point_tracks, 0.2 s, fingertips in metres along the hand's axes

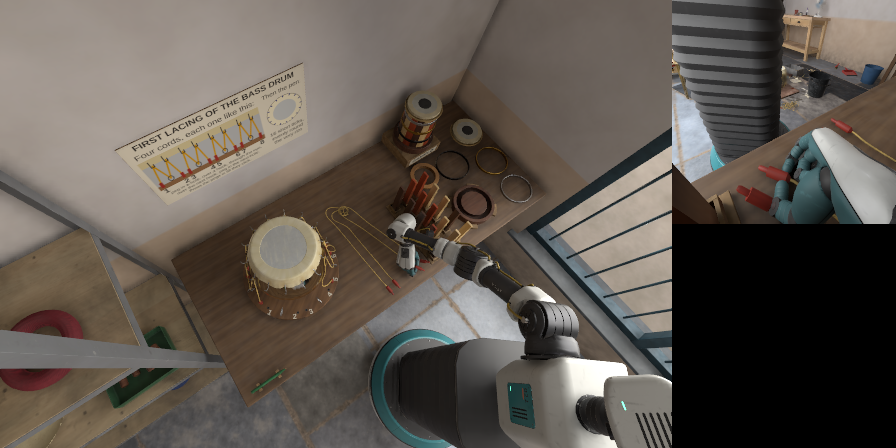R 339 188 1460, 47 49 73, -34 87 -37, 3, tips 18 33 106, 19 57 107, 6 43 73, -10 40 65, -21 39 58. Base. Camera 1405, 3 -38 -92
0: (406.3, 255.5, 1.373)
1: (416.1, 265.1, 1.465)
2: (414.8, 270.1, 1.456)
3 thumb: (0.018, 0.033, 0.106)
4 index: (0.019, 0.057, 0.107)
5 middle: (0.006, 0.043, 0.073)
6 ring: (-0.010, 0.040, 0.065)
7 little: (-0.021, 0.039, 0.058)
base: (0.000, 0.000, 0.000)

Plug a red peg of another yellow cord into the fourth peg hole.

0: (406.4, 255.9, 1.374)
1: (416.2, 265.8, 1.466)
2: (415.0, 270.1, 1.458)
3 thumb: (0.018, 0.041, 0.102)
4 index: (0.020, 0.050, 0.103)
5 middle: (0.006, 0.043, 0.070)
6 ring: (-0.010, 0.040, 0.062)
7 little: (-0.020, 0.039, 0.056)
